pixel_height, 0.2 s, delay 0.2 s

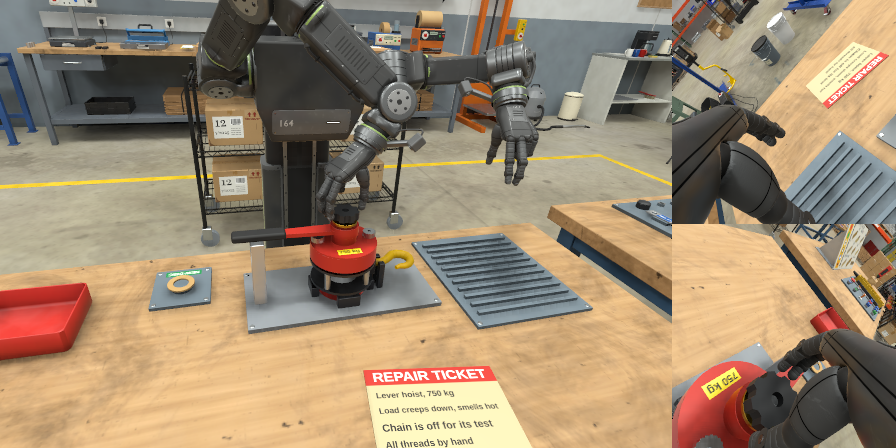R 31 318 632, 0 100 0, -84 0 -54, 59, tips 13 4 105, 20 75 106, 5 75 105, -8 34 55, -18 33 50. L 326 256 701, 0 100 0, -7 0 100, 81, tips 13 11 103, 20 -89 104, 5 -90 105, -9 -33 56, -18 -33 50. Base. Camera 508, 2 49 87, 100 -4 0

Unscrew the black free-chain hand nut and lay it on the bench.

R345211183500501500501t500500500i500500500m500500500r500500500l500500500 L499168252t500500500i500500500r500500500l500500500 B500500500
